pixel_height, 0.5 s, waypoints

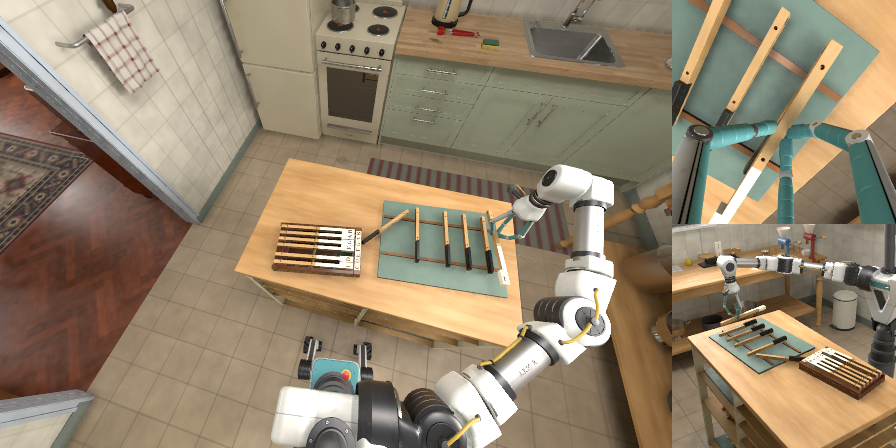R 597 802 390, -4 100 -5, 99 4 -11, 6, tips 0 -14 199, 4 6 197, -5 5 197. Base. Camera 908, -1 88 47, 100 1 0

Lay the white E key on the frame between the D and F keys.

R459234109499463500503t500522492i495482495m507482494 B500500500
